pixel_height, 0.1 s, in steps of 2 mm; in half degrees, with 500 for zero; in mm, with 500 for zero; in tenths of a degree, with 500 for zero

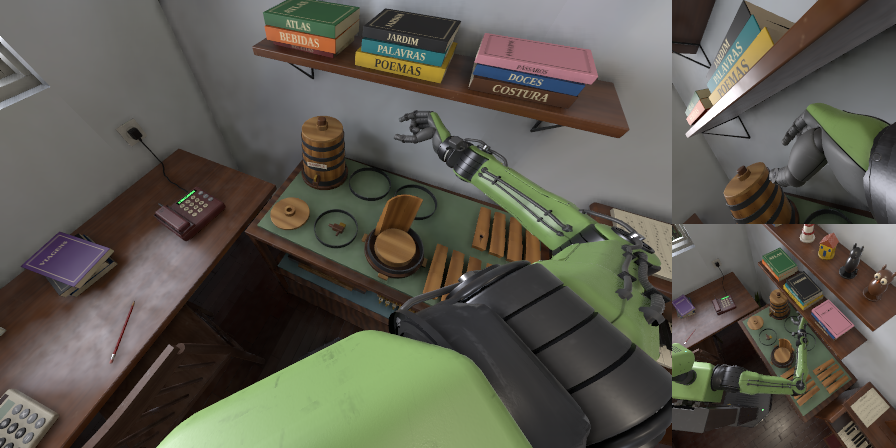R 187 407 590, -85 35 41, 30 -33 90, 26, tips 15 18 124, 15 75 126, 6 44 74, -10 40 66. Base. Camera 1530, 0 84 54, 100 0 0

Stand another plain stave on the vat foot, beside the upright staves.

R404122559500517503501t500500500i500500500m500500500r500500499
